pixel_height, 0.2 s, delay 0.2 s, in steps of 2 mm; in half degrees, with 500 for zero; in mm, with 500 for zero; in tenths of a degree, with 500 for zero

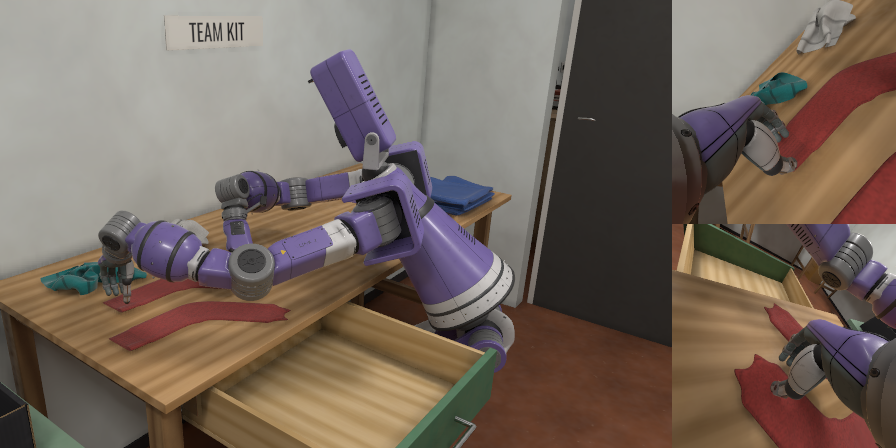R -218 652 1372, 0 100 0, 25 0 -97, 35, tips 15 22 124, 21 72 125, 4 72 125, -12 72 121. L -486 652 1246, 0 100 0, 56 0 -83, 35, tips 15 -21 124, 21 -72 125, 4 -72 125, -13 -72 121. Base. Camera 1491, 1 35 94, 100 -3 0

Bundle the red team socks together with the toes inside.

R244276413500500500501t500500500i500500500m500500500r500500500 L122297414500500500501t500500500i500500500m500501499r500500500 B500500500
